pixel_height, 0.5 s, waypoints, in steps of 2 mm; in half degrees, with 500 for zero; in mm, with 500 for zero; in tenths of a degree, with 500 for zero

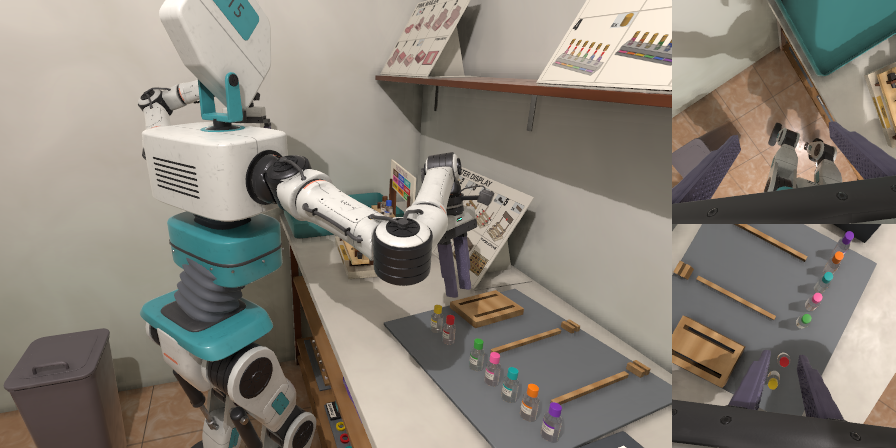R 260 454 791, 16 97 -19, -75 0 -66, 39. L -294 292 1369, 0 100 0, 99 0 -15, 128. Base. Camera 1407, 0 36 93, 100 1 0

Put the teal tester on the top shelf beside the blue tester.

R514355453499509499500 L247158558 B500500500
